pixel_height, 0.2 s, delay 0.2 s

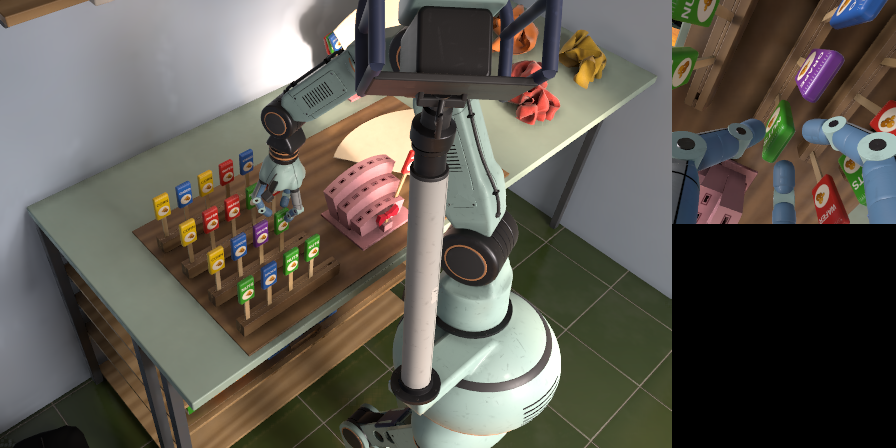R -55 1072 1049, -4 100 -3, -69 -1 73, 33, tips 0 -25 147, 21 13 146, -21 12 146. Base. Camera 1242, 4 73 69, 100 -6 0

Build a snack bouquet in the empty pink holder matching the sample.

R279213155500500500501i500500500m501499500
